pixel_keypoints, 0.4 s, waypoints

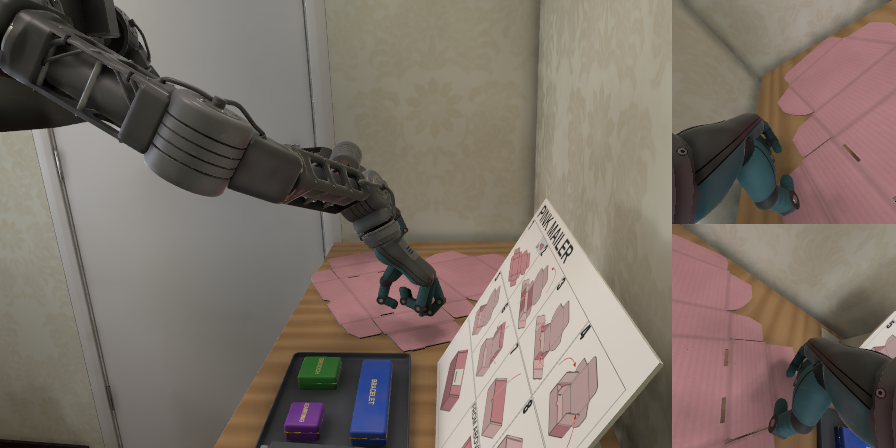R 123 157 948, -12 95 29, 92 21 -32, 22, tips 17 21 106, 17 72 108, 6 43 74, -10 40 66. L 107 48 1307, -9 95 31, -97 -1 -26, 22, tips 17 -21 106, 17 -73 108, 6 -43 75, -10 -40 66. Base. Camera 1283, -7 -96 -28

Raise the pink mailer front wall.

R599537499579632489600637502i500500500m500500500r500500500 L549459501533530500553530501t501500501i500500500m500500500r500500500 B500500500
